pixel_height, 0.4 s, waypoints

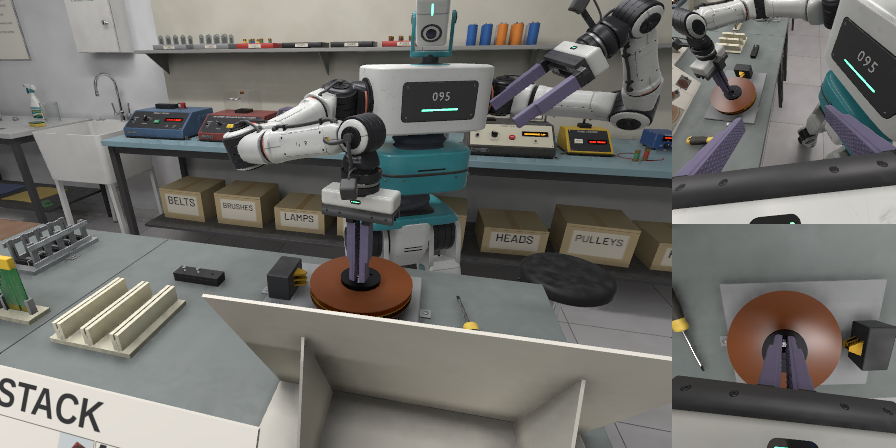R 40 374 602, 0 100 0, -91 0 42, 8. L 359 109 811, -75 66 11, 4 -12 99, 128. Base. Camera 463, 0 41 91, 100 1 0

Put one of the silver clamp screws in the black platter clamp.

R358276081500500500492 L507109354 B500500500
